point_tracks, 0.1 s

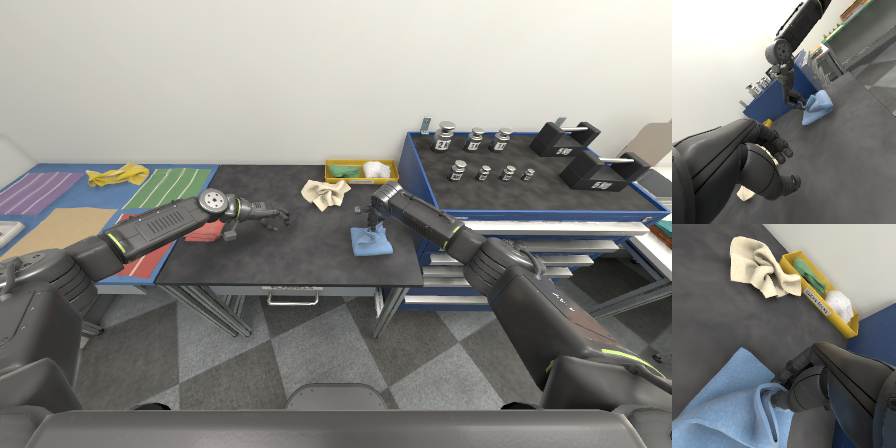R 127 14 777, 0 81 59, 1 -59 81, 3, tips 12 29 106, 22 45 106, 6 44 107, -8 36 47, -18 35 43. L -171 6 689, 28 51 81, -87 50 -2, 22, tips 13 -22 104, 20 -57 105, 5 -57 105, -8 -34 55, -18 -33 50. Base. Head 0 50. Camera 1447, 0 -64 -77
0: (375.1, 196.7, 0.706)
1: (372.0, 229.1, 0.768)
2: (371.1, 225.0, 0.786)
3: (0.012, 0.029, 0.106)
4: (0.022, 0.045, 0.106)
5: (0.006, 0.044, 0.107)
6: (-0.008, 0.036, 0.047)
7: (-0.018, 0.035, 0.043)
10: (257.6, 202.1, 0.591)
11: (273.4, 228.3, 0.689)
12: (285.3, 221.5, 0.690)
13: (0.013, -0.022, 0.104)
14: (0.020, -0.057, 0.105)
15: (0.005, -0.057, 0.105)
16: (-0.008, -0.034, 0.055)
17: (-0.018, -0.033, 0.050)
base: (0.000, 0.000, 0.000)
head: (-0.001, 0.874)

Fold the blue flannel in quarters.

0: (375.5, 196.2, 0.707)
1: (372.5, 229.1, 0.767)
2: (371.4, 224.0, 0.790)
3: (0.013, 0.027, 0.105)
4: (0.021, 0.053, 0.106)
5: (0.005, 0.052, 0.105)
6: (-0.008, 0.035, 0.052)
7: (-0.018, 0.034, 0.047)
13: (0.013, -0.021, 0.104)
15: (0.005, -0.058, 0.105)
17: (-0.018, -0.033, 0.049)
head: (0.001, 0.874)
